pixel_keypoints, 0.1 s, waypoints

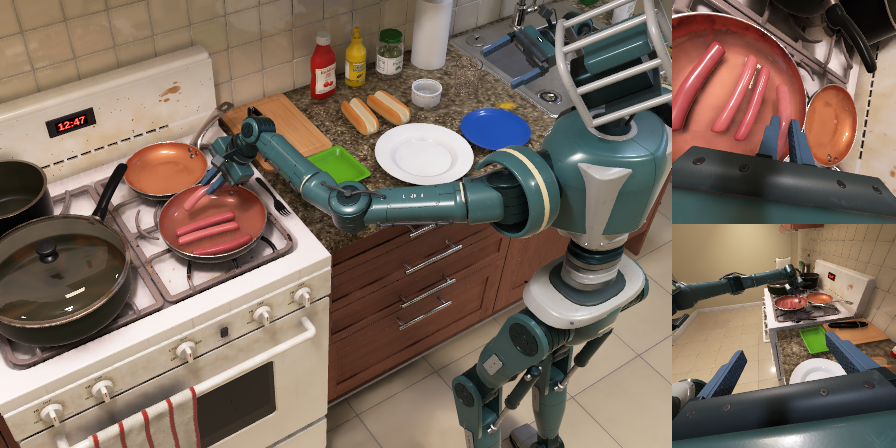R 392 -370 1844, -87 49 -7, -45 -73 51, 110. L -298 -90 1833, -61 55 57, -52 -82 24, 14. Camera 2272, 2 -72 -69

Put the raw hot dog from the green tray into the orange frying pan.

R706230500 L394425518362458518368471520
